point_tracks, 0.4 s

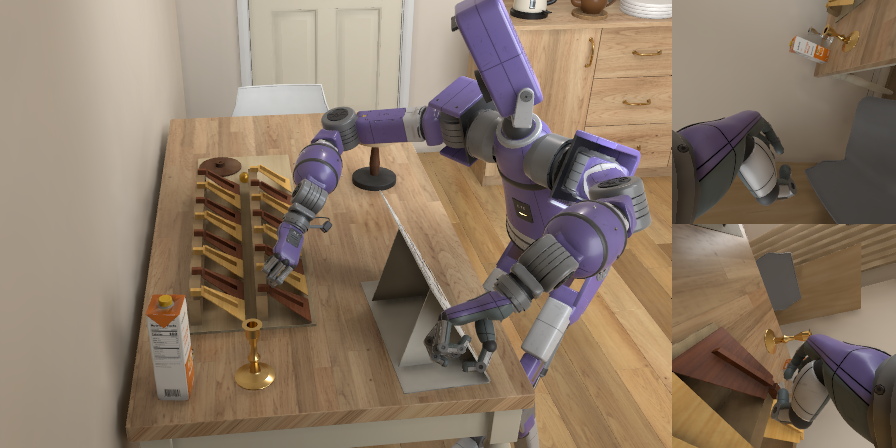R -159 133 1843, -62 74 26, 13 43 -89, 8, tips 17 30 106, 18 62 107, 6 44 74, -10 40 66. L 183 229 1229, -23 97 -12, 96 21 -18, 9, tips 17 -29 107, 18 -64 107, 6 -43 75, -10 -40 66. Base. Camera 1147, 1 -86 -50
0: (298.0, 242.5, 1.811)
1: (266.3, 277.4, 1.855)
2: (266.9, 283.4, 1.830)
3: (0.017, 0.030, 0.106)
4: (0.018, 0.062, 0.107)
5: (0.006, 0.044, 0.074)
6: (-0.010, 0.040, 0.066)
10: (469.3, 295.1, 1.243)
11: (462.4, 373.1, 1.226)
12: (443.6, 368.5, 1.232)
13: (0.017, -0.029, 0.107)
14: (0.018, -0.064, 0.107)
15: (0.006, -0.043, 0.075)
16: (-0.010, -0.040, 0.066)
base: (0.000, 0.000, 0.000)

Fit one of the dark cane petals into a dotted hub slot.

0: (298.0, 242.5, 1.811)
1: (266.3, 277.4, 1.856)
2: (266.9, 283.5, 1.830)
3: (0.017, 0.030, 0.107)
4: (0.018, 0.063, 0.107)
10: (469.3, 295.2, 1.244)
11: (462.6, 373.1, 1.227)
12: (443.4, 368.5, 1.232)
14: (0.018, -0.064, 0.108)
